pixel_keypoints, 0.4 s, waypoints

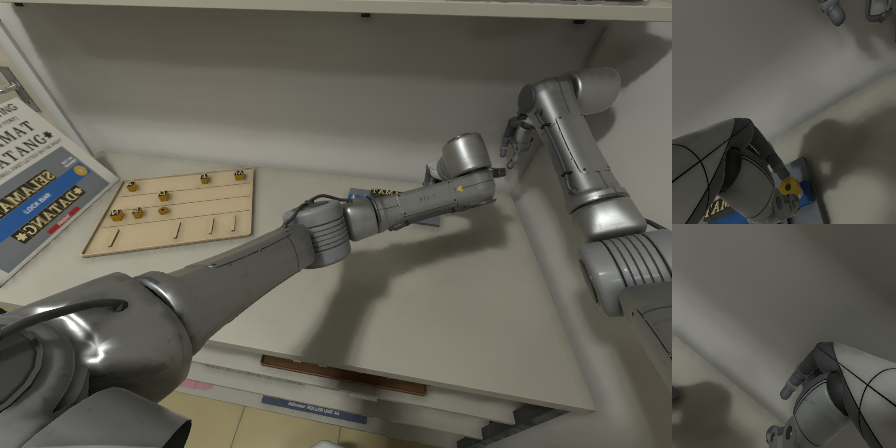R 444 -172 738, 0 70 71, 9 -71 70, 21, tips 14 25 134, 16 77 135, 7 47 80, -11 43 71. L 279 -70 793, 0 70 71, -3 71 -70, 9, tips 16 -33 134, 16 -68 135, 7 -49 67, -11 -47 60. Base. Head 18 45. Camera 1371, 0 -70 -71

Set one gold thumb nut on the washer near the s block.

R690332501670405504666395497t500499500i500500500m500500500r500500499 L609407506599465510596458501t501485495i502516495m500500501r500501500 B500500500
